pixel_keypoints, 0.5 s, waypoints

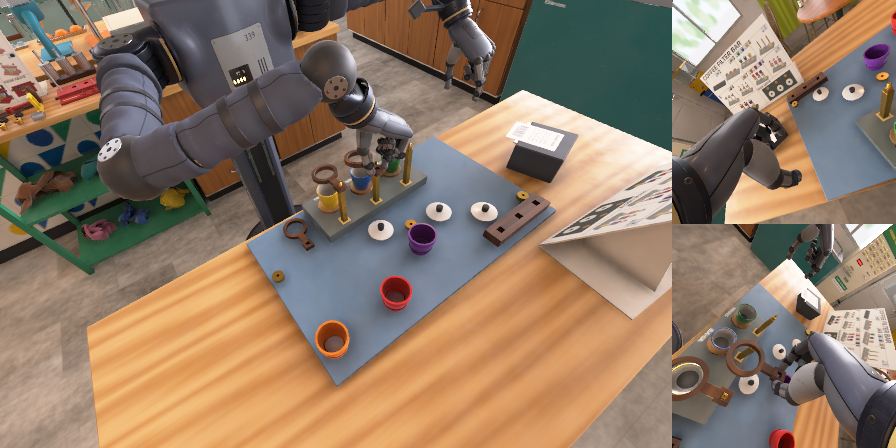R 81 -110 580, 7 71 70, 83 -43 36, 9, tips 15 29 124, 16 61 125, 7 45 63, -10 43 56, -22 42 51. L 295 -315 719, 10 62 78, -61 -58 54, 41, tips 15 -8 124, 15 -85 126, 7 -44 74, -10 -41 66, -21 -39 59. Base. Camera 589, -10 -62 -78

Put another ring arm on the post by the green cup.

R576272625566366600573363594t503515496i502488496m500500500r500500500l501499501 L637214500614293497634304503t500499500i500500500m500500499r500500499l500500500 B500500500
